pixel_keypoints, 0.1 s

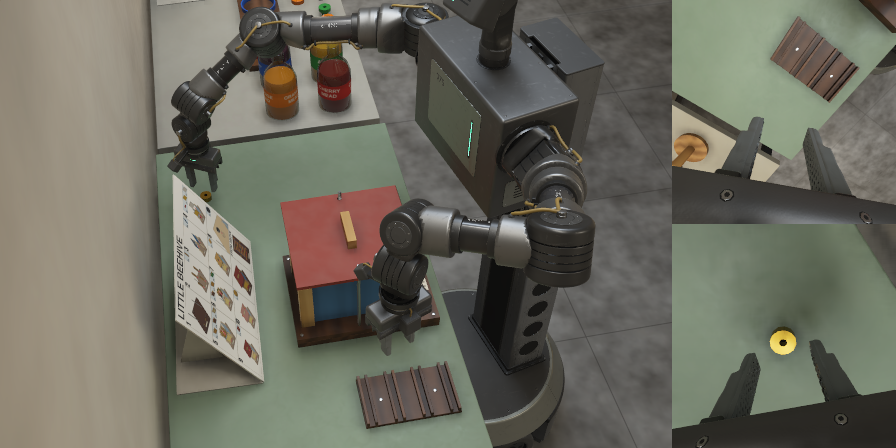R -348 -105 2254, 3 68 73, -94 -23 25, 50. L 112 214 1566, 3 68 73, 84 -42 35, 41. Base. Camera 2382, -3 -68 -73

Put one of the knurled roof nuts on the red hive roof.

R361390501380445501356437501 L562613500
